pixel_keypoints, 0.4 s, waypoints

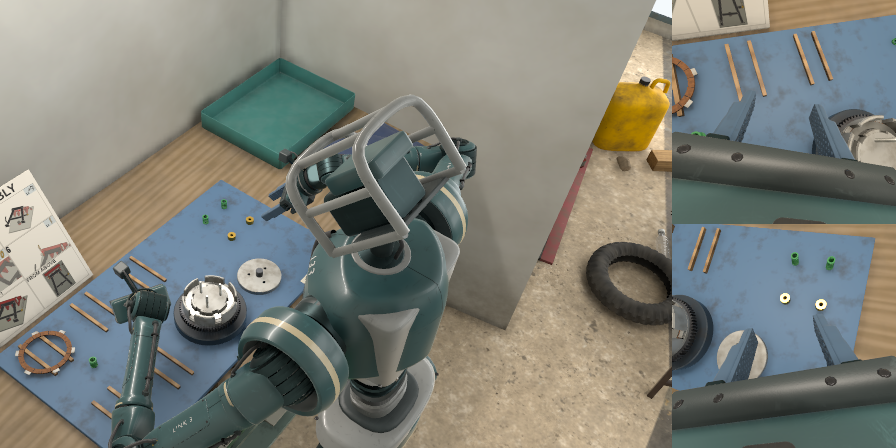R -161 -45 1745, -71 40 58, 17 -70 70, 64. L -441 165 1539, -41 2 91, 87 -29 39, 62. Base. Camera 2233, 9 -69 -72

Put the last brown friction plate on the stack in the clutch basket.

R468440500 L246659498251637495215664489
